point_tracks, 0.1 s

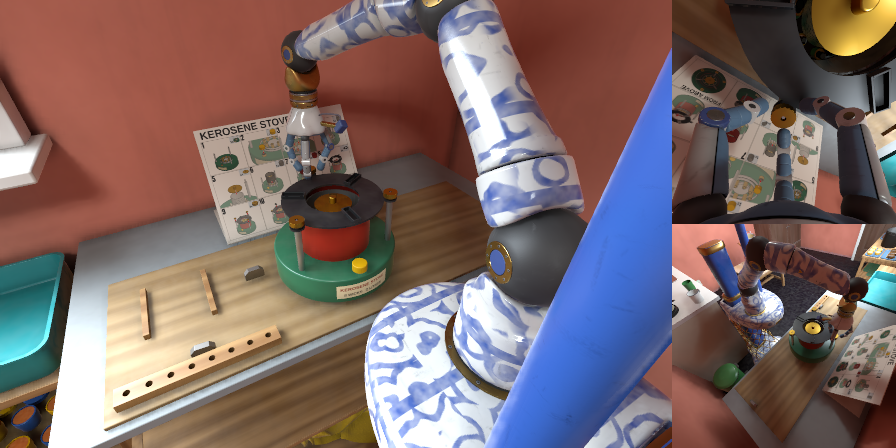R -64 -133 841, 3 81 58, -87 31 -39, 41, tips 0 -29 147, 25 14 147, -25 14 147. Base. Camera 1366, -3 -81 -58
0: (304.3, 116.9, 0.771)
1: (319.6, 163.8, 0.853)
2: (296.4, 170.2, 0.829)
3: (0.000, -0.029, 0.147)
4: (0.025, 0.014, 0.147)
5: (-0.025, 0.014, 0.147)
base: (0.000, 0.000, 0.000)

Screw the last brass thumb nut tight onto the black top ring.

0: (303.9, 117.1, 0.771)
1: (315.2, 161.9, 0.862)
2: (300.8, 172.5, 0.820)
4: (0.024, 0.014, 0.147)
